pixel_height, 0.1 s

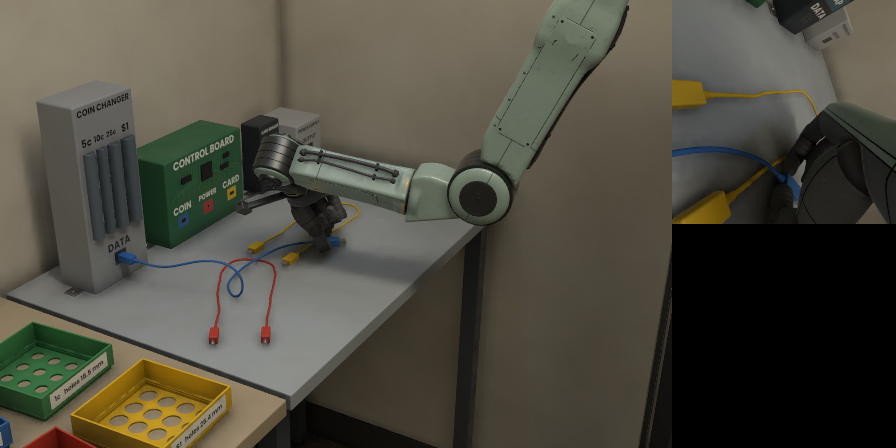R -14 781 1573, 42 91 -1, 4 0 100, 3, tips 23 39 127, 25 70 129, 8 53 83, -14 48 74. Camera 782, 0 42 91, 100 0 0

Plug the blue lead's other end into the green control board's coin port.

R329244001500500500497t500503500i501495498m500500496r500501497
